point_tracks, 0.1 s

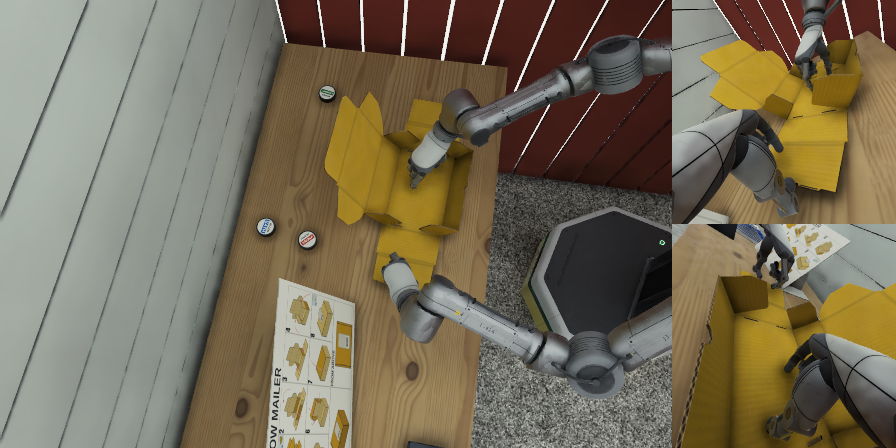R 244 -131 1483, 6 33 94, -75 63 -17, 48, tips 11 6 133, 16 93 135, 7 47 80, -11 43 71. L 165 135 1378, 7 16 99, 41 90 -17, 26, tips 15 -21 123, 17 -79 123, 7 -47 80, -11 -43 71. Base. Camera 1388, -7 -33 -94
0: (429.0, 155.2, 1.370)
1: (433.7, 167.2, 1.489)
2: (415.6, 182.7, 1.478)
3: (0.011, 0.006, 0.133)
4: (0.016, 0.093, 0.135)
5: (0.007, 0.047, 0.080)
6: (-0.011, 0.043, 0.071)
10: (403.0, 273.1, 1.260)
11: (404.2, 284.6, 1.374)
12: (396.4, 268.1, 1.382)
13: (0.015, -0.021, 0.123)
14: (0.017, -0.079, 0.123)
15: (0.007, -0.047, 0.080)
16: (-0.011, -0.043, 0.071)
base: (0.000, 0.000, 0.000)

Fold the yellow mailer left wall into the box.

0: (429.6, 156.8, 1.385)
1: (432.5, 170.3, 1.502)
2: (418.6, 182.3, 1.493)
3: (0.013, 0.019, 0.133)
4: (0.017, 0.084, 0.135)
5: (0.007, 0.048, 0.080)
6: (-0.011, 0.043, 0.072)
10: (404.1, 264.0, 1.246)
11: (404.0, 274.2, 1.361)
12: (398.7, 263.0, 1.367)
13: (0.016, -0.027, 0.122)
16: (-0.011, -0.044, 0.071)
